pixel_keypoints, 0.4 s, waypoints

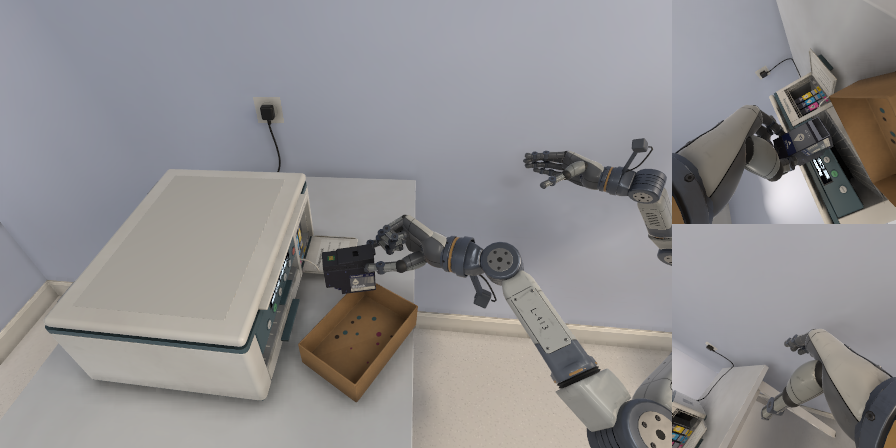R 494 -132 988, -97 16 20, 4 -67 74, 96, tips 15 -12 123, 21 106 124, 4 106 125, -13 107 122, -28 104 102. L 60 60 720, -96 28 9, 12 64 -76, 18, tips 16 -25 124, 15 -70 125, 7 -45 63, -10 -42 56, -22 -42 51. Camera 1448, -7 -75 -65

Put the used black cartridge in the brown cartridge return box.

R752405499707440500691399500 L608550443542593442538577427t503466486i506537484m500501501r500500500l501501500
